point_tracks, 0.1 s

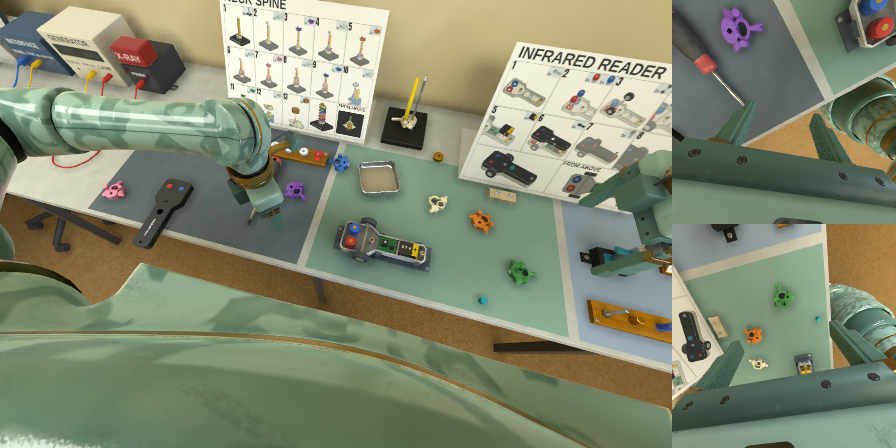R 398 15 392, 0 45 89, -26 86 -43, 110. L -130 -28 520, 1 44 90, 49 78 -39, 70. Base. Camera 1362, 0 -45 -90
0: (695.1, 187.3, 0.285)
1: (589.5, 197.6, 0.420)
2: (604.9, 273.0, 0.363)
10: (253.4, 172.5, 0.412)
11: (279.7, 226.6, 0.503)
12: (262.3, 192.7, 0.538)
base: (0.000, 0.000, 0.000)

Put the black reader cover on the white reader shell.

0: (695.0, 187.3, 0.285)
1: (589.6, 197.6, 0.420)
2: (604.9, 273.0, 0.363)
10: (211.4, 165.0, 0.416)
11: (248.2, 218.0, 0.509)
12: (225.8, 188.6, 0.539)
